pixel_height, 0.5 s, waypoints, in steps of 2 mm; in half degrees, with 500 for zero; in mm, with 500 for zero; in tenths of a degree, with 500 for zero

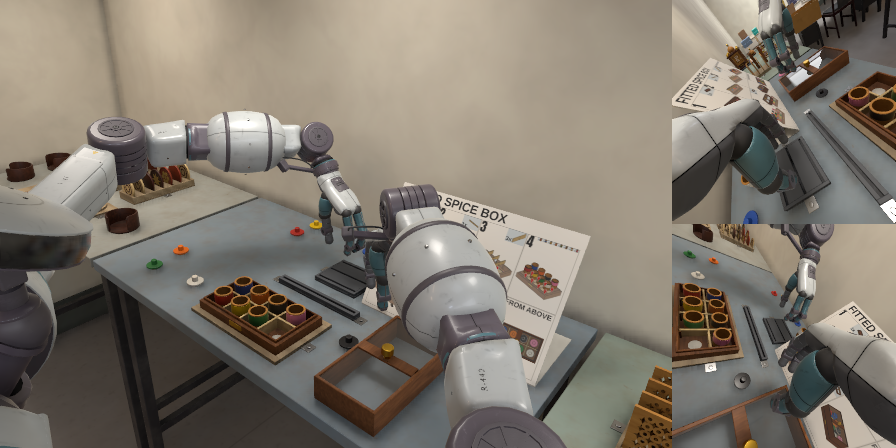R 90 566 891, 0 100 1, -7 -1 100, 52, tips 21 22 154, 34 94 155, 9 94 155. L 12 600 1160, -1 100 -1, -69 0 72, 52, tips 21 -22 153, 30 -94 155, 5 -95 155. Base. Camera 1511, 0 43 90, 100 -1 0

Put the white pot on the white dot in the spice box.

R379289472500500500501t500500500i500500500m500500500 L378234451502465500501t500500500i500500500m500500500 B500500500
